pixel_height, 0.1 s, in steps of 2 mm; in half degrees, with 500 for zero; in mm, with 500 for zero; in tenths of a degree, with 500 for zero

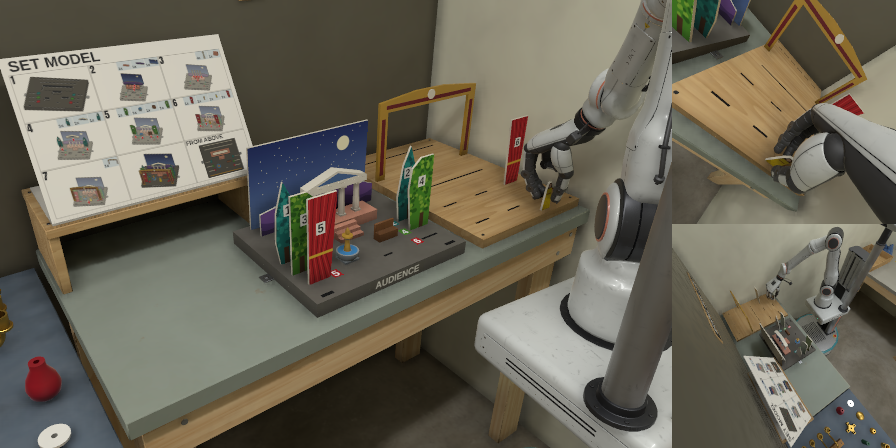R 497 570 1204, 17 98 5, -59 6 81, 21, tips 21 45 177, 34 87 178, 9 87 178, -14 57 94, -30 55 85. Base. Camera 1436, 0 48 88, 100 -1 0

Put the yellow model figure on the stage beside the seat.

R546191433500500500492t501507500i500494500m499495500r500500500l500500500 B500500500
